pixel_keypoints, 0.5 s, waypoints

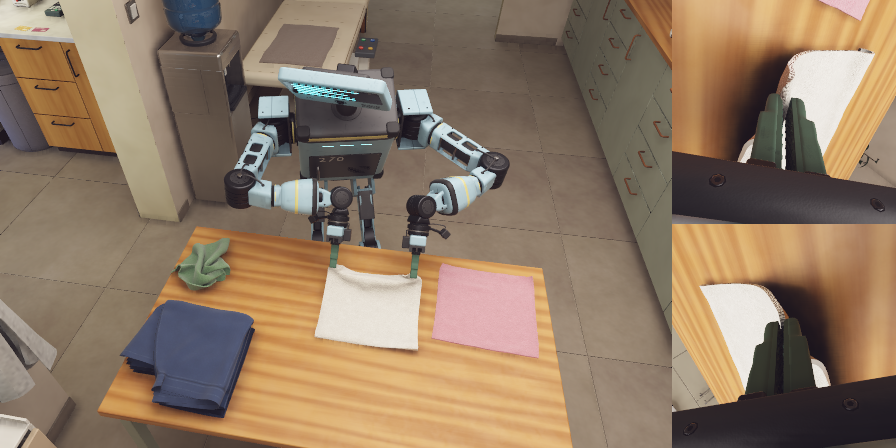R -8 124 1547, -11 99 8, 14 -7 99, 3. L 238 153 1514, -10 99 7, -14 5 -99, 5. Base. Camera 2033, 0 -72 -69

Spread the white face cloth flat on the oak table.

R504493534499547539500547533 L580507534576564534576561539 B500500500
